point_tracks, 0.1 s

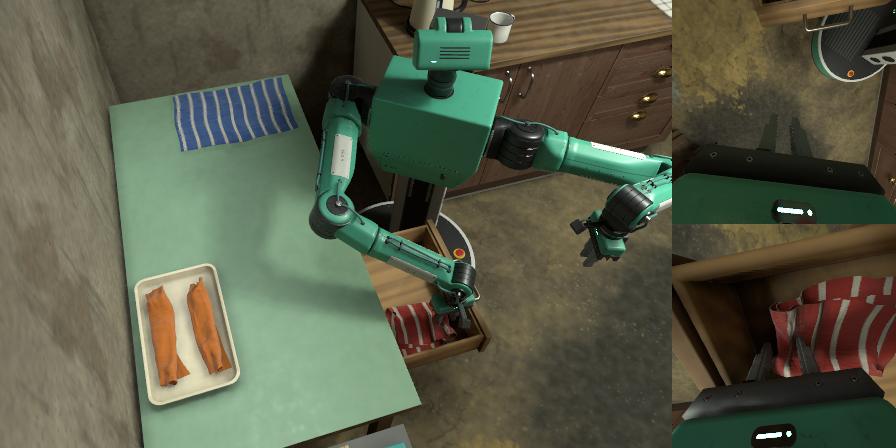R 315 269 1592, -3 60 80, -95 23 -21, 36. L 615 83 1362, -7 59 81, 3 -81 59, 18. Base. Camera 2139, 2 -60 -80
0: (453.5, 296.1, 1.496)
1: (453.9, 314.3, 1.598)
2: (436.2, 319.5, 1.586)
10: (609.2, 228.3, 1.266)
11: (584.7, 250.2, 1.374)
12: (588.3, 263.4, 1.351)
base: (0.000, 0.000, 0.000)

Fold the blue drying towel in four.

0: (453.5, 295.9, 1.496)
1: (454.0, 314.1, 1.598)
2: (436.3, 319.2, 1.586)
10: (609.3, 228.3, 1.266)
11: (584.7, 250.2, 1.374)
12: (588.4, 263.4, 1.351)
